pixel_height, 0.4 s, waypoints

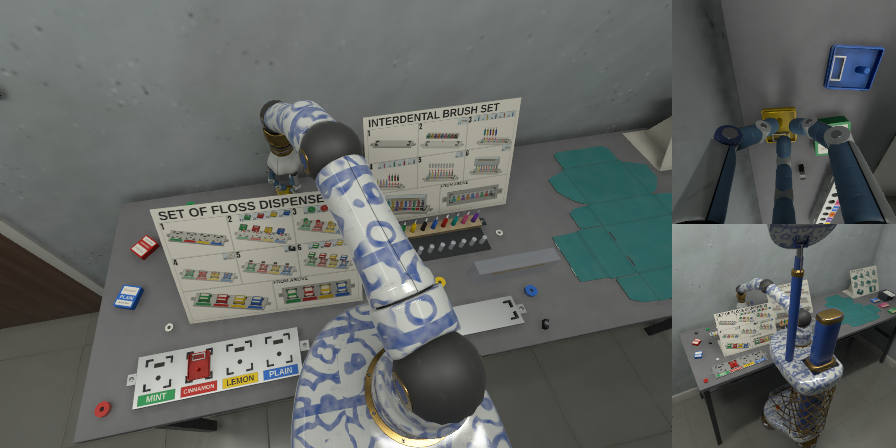R -139 760 636, 0 100 1, -33 1 -94, 14, tips 0 -16 147, 13 8 146, -13 7 146. Base. Head -10 57. Camera 800, 0 83 55, 100 0 0

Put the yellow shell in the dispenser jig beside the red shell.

R288184038500494500499i500500500m501500500 B500500500
